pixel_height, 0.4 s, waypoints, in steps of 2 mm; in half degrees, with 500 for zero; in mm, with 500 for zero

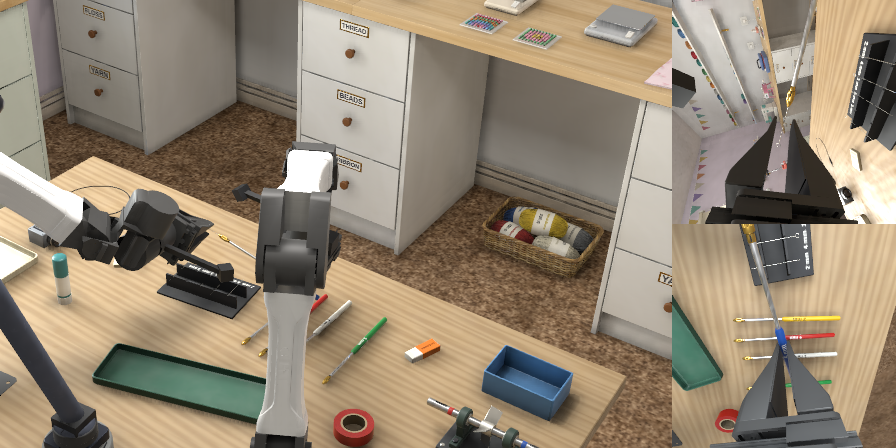R -61 1063 1439, -8 99 12, 41 -8 91, 8. L -185 1018 1483, 31 24 92, -43 90 -9, 18. Camera 1978, 2 56 83, 100 -3 0

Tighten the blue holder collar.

R277267458500500500492 L208230479494508499516
